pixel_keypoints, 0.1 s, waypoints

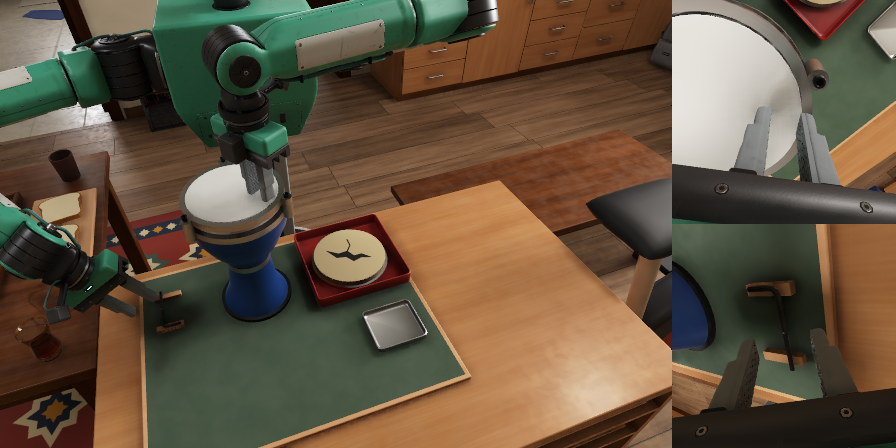R -372 149 868, 51 51 69, -80 58 16, 43. L -120 -55 724, 4 73 68, 78 40 -47, 22. Base. Camera 753, -4 -74 -68

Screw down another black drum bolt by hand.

R248574500 L390353490415460493396447490 B500500500
